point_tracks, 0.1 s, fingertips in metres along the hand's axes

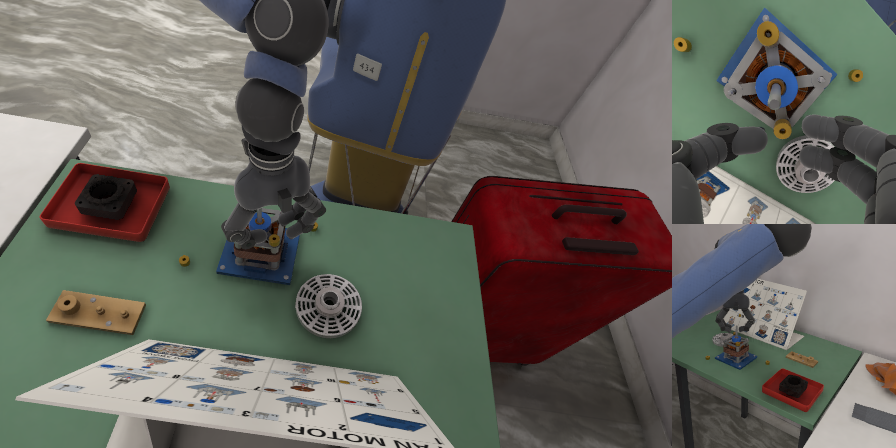R -105 17 685, -10 58 81, 87 -34 36, 29, tips 0 -26 158, 15 25 160, -15 26 160. Base. Camera 688, 13 -59 -80
0: (272.0, 187.1, 0.588)
1: (260.2, 238.0, 0.676)
2: (286.7, 227.9, 0.694)
3 thumb: (0.000, -0.026, 0.158)
4 index: (0.015, 0.025, 0.160)
5 middle: (-0.015, 0.026, 0.160)
base: (0.000, 0.000, 0.000)

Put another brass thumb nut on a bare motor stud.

0: (279.9, 163.6, 0.567)
1: (264.8, 218.0, 0.656)
2: (293.4, 211.3, 0.671)
3 thumb: (0.000, -0.027, 0.159)
4 index: (0.015, 0.026, 0.160)
5 middle: (-0.015, 0.025, 0.160)
